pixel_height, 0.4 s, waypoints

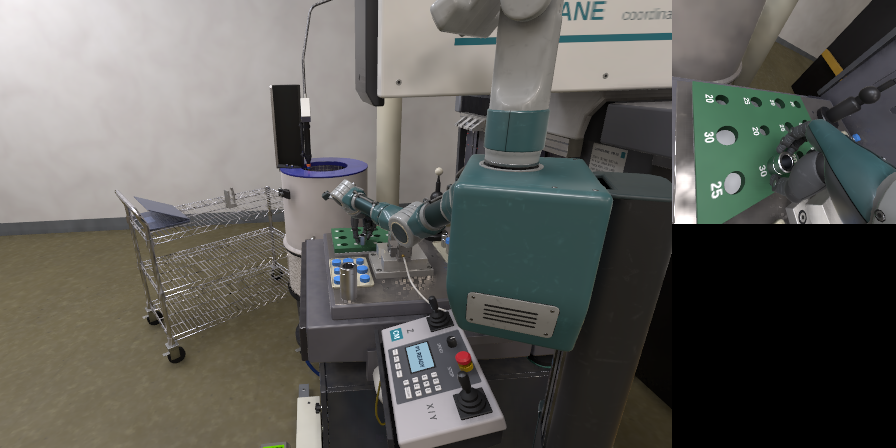R 80 558 1309, 2 100 -1, 66 -1 75, 31, tips 15 24 124, 24 69 125, 6 70 125, -10 40 60, -22 39 55. Base. Camera 610, -1 36 93, 100 3 0

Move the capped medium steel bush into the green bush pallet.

R373227089500492500501t500500500i500500500m500500500r500500505l500500504 B500500500
